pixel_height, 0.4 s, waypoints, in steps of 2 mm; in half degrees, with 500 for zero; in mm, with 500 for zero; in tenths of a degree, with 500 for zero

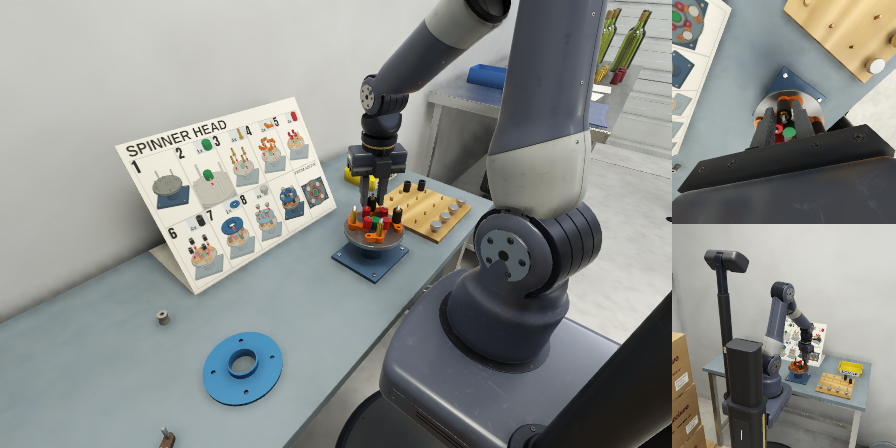R 91 393 621, 0 100 1, 98 0 20, 26. Base. Camera 1314, 2 60 80, 100 -3 0

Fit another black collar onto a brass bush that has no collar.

R378175485 B500500500
